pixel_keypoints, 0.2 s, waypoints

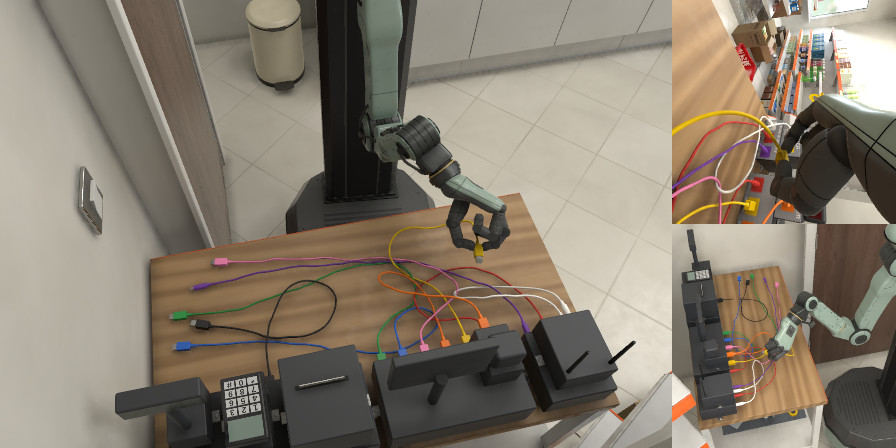R 289 56 1134, 2 99 17, 99 0 -13, 3, tips 22 40 128, 26 71 131, 8 54 75, -13 52 67. Base. Camera 1108, -2 -55 -84

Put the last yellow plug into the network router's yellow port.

R662465493662554493670552494t502515493i502485492m500499501r500500500
